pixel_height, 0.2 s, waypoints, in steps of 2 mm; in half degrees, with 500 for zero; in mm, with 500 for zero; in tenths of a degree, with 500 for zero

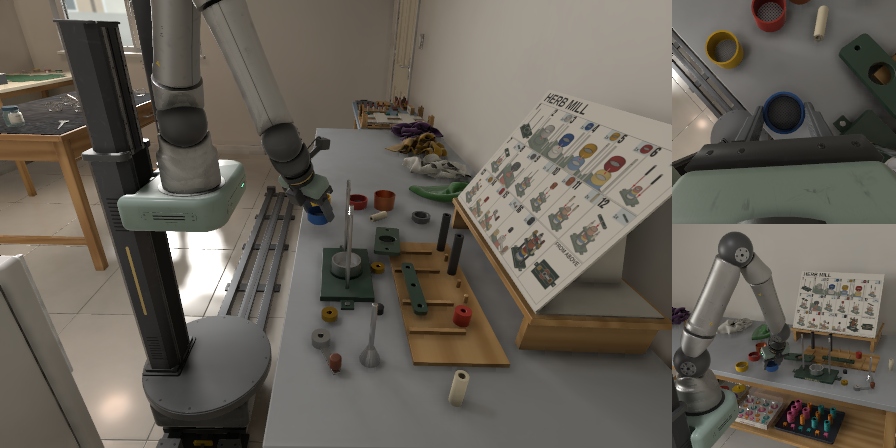R -29 386 786, 31 86 40, 78 0 -62, 57. Base. Camera 1240, 1 47 88, 100 -3 0

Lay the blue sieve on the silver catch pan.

R310222435499547500490 B500500500
